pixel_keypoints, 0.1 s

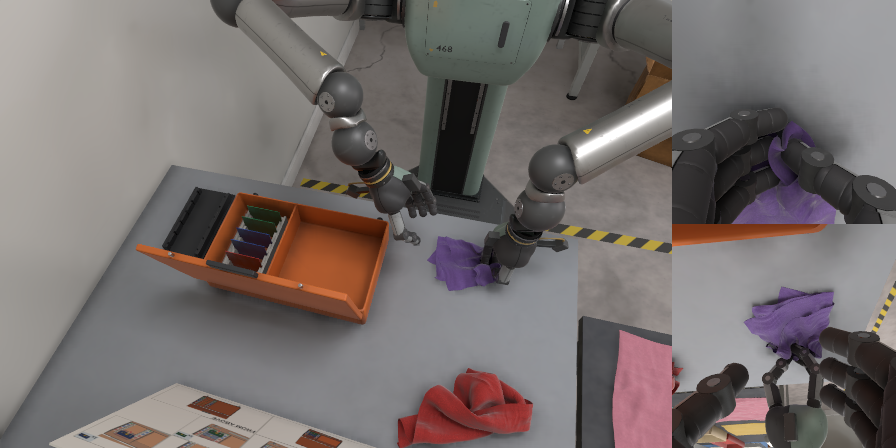R 161 0 900, 56 58 59, 30 -81 51, 50, tips 0 -35 145, 23 33 147, 0 33 147, -23 33 147. L 337 93 961, -1 51 86, -15 85 -51, 1, tips 0 7 142, 23 -7 144, 0 -12 146, -23 -7 145. Base. Camera 896, -9 -55 -83

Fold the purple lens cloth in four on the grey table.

R550441500576522498584475502t500500500i500500500m500499500r500500500 L678523502658569504658560500t500493497i500502500m500508498r500503499 B500500500
